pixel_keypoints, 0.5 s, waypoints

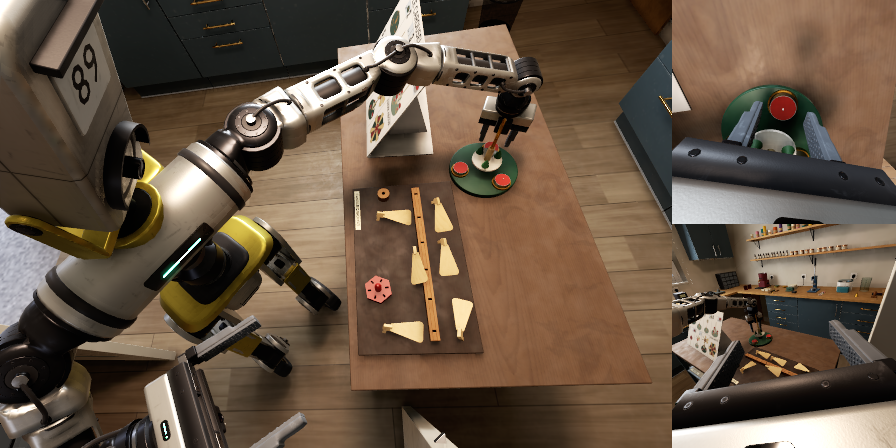R -74 162 360, 84 -51 20, 52 64 -56, 110. L 425 -227 869, 17 37 91, 91 30 -29, 54. Base. Camera 793, -14 -44 -89

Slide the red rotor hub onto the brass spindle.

R331820500 L697233292696307317661298324 B500500500
